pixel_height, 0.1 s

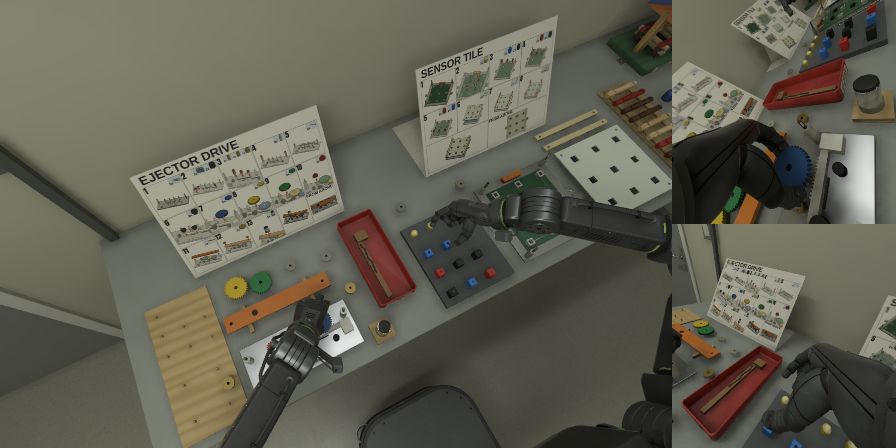R 236 778 328, -40 86 -30, -61 -1 79, 31, tips 13 10 105, 12 70 105, 5 37 62, -8 34 55, -18 33 50. L -39 872 155, 0 100 0, -23 0 -97, 46, tips 13 -10 104, 20 -68 105, 5 -68 105, -8 -36 47, -18 -35 43. Base. Camera 940, 0 91 41, 100 0 0

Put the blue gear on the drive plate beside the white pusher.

R443232162500500500501t500500500i500500500m500500499r500500500l500500500 L318321060500500500485t501484498i499509499m500507498r500501500l500500500 B500500500
